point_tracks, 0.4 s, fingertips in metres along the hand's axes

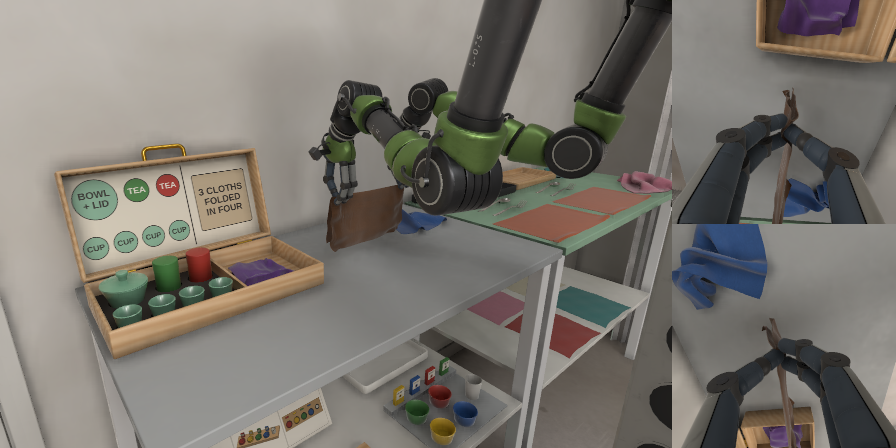R 179 -111 1135, 1 95 32, 61 25 -75, 0, tips 0 -9 144, 12 2 146, -12 3 146. L 8 -63 1009, 2 95 32, -63 -24 74, 0, tips 0 8 145, 12 -5 147, -12 -3 147. Base. Camera 1290, -1 -95 -32
0: (403.9, 136.2, 1.096)
1: (399.4, 181.0, 1.143)
2: (404.8, 182.3, 1.127)
3 thumb: (0.000, -0.009, 0.144)
4 index: (0.012, 0.002, 0.146)
5 middle: (-0.012, 0.003, 0.146)
10: (337.7, 145.8, 0.971)
11: (335.9, 195.7, 1.017)
12: (341.2, 197.4, 1.002)
13 thumb: (0.000, 0.008, 0.145)
14 index: (0.012, -0.005, 0.147)
15 middle: (-0.012, -0.003, 0.147)
base: (0.000, 0.000, 0.000)

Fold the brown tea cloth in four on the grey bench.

0: (403.0, 135.3, 1.099)
1: (398.4, 180.0, 1.145)
2: (403.8, 181.3, 1.130)
3 thumb: (0.000, 0.012, 0.133)
4 index: (0.012, -0.012, 0.138)
5 middle: (-0.012, -0.013, 0.137)
10: (336.7, 144.8, 0.973)
11: (334.6, 194.5, 1.020)
12: (339.9, 196.2, 1.005)
13 thumb: (0.000, -0.016, 0.132)
14 index: (0.012, 0.013, 0.137)
15 middle: (-0.012, 0.017, 0.136)
